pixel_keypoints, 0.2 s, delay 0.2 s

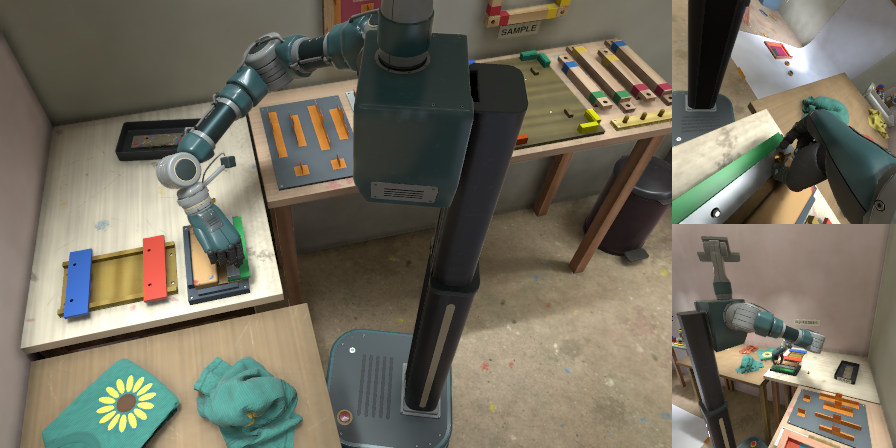R -228 72 1167, 2 64 77, 66 57 -49, 12, tips 14 28 124, 15 67 125, 7 44 70, -10 41 62, -21 39 57. Base. Camera 1005, -1 -64 -77

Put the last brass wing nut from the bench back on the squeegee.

R383484486388530489398546486t501499501i501500500m500500503r499500503l500500502 B500500500
